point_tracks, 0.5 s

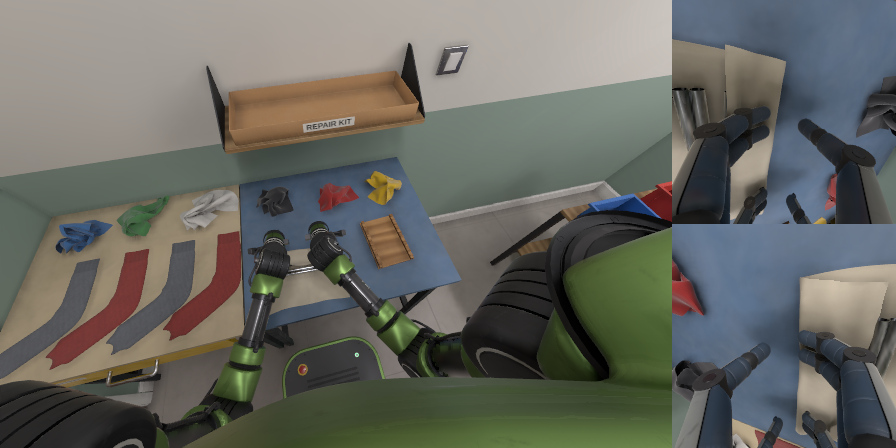R -63 61 888, -8 21 97, 21 96 -19, 30, tips 0 -24 146, 12 23 146, -12 23 147. L -199 88 871, -8 21 97, -21 -96 19, 30, tips 0 24 146, 12 -23 147, -12 -23 146. Base. Camera 1604, 0 -53 -85
0: (318.4, 234.0, 0.771)
1: (316.5, 232.9, 0.893)
2: (319.2, 246.2, 0.883)
3: (0.000, -0.024, 0.146)
4: (0.012, 0.023, 0.146)
5: (-0.012, 0.023, 0.147)
10: (274.2, 243.0, 0.754)
11: (278.5, 240.7, 0.876)
12: (280.8, 254.4, 0.866)
13: (0.000, 0.024, 0.146)
14: (0.012, -0.023, 0.147)
15: (-0.012, -0.023, 0.146)
base: (0.000, 0.000, 0.000)

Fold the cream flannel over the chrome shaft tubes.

0: (317.5, 230.0, 0.779)
1: (315.7, 229.5, 0.901)
2: (318.3, 242.5, 0.891)
4: (0.012, 0.023, 0.147)
10: (273.5, 239.0, 0.762)
11: (277.9, 237.1, 0.884)
12: (280.2, 250.7, 0.874)
